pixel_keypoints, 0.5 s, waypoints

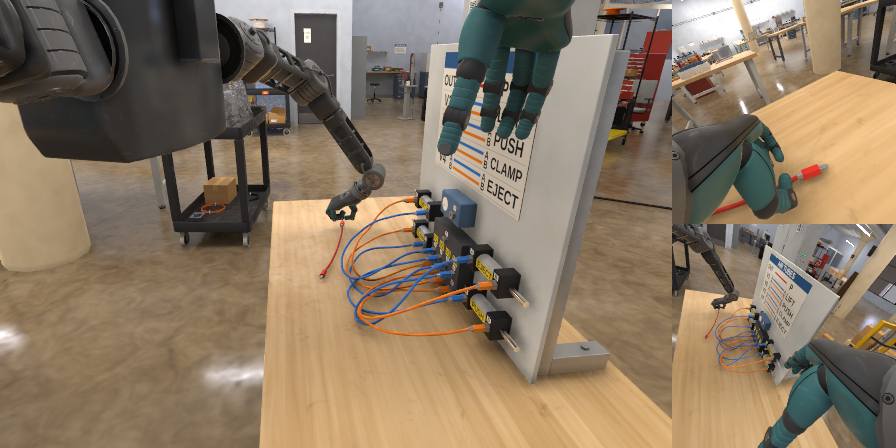R 123 -83 362, -15 87 47, 60 -31 74, 96, tips 15 -12 123, 21 106 124, 4 106 125, -13 107 122. L 19 -11 1446, 0 79 62, 100 2 -3, 9, tips 17 -30 106, 18 -64 108, 7 -44 74, -10 -40 66. Base. Camera 575, 0 -92 -38

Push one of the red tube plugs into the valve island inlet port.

R686133501t500500500 L505458522508499521501499522t499500500m500500500r500500500
